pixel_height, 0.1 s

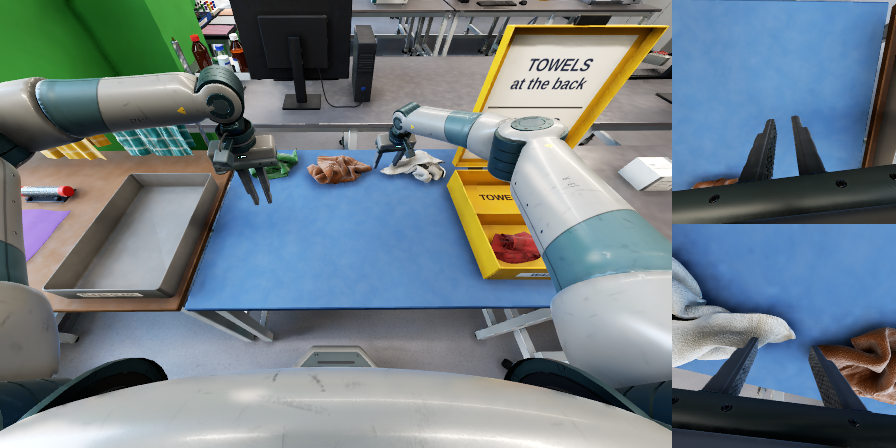R 201 607 736, -5 94 34, -99 0 -16, 72. L -193 442 397, 0 100 0, -99 0 -17, 22. Base. Head 0 54. Camera 654, 0 82 58, 100 0 0

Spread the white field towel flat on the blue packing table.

R383165031500500500492 L262197212 B500500500
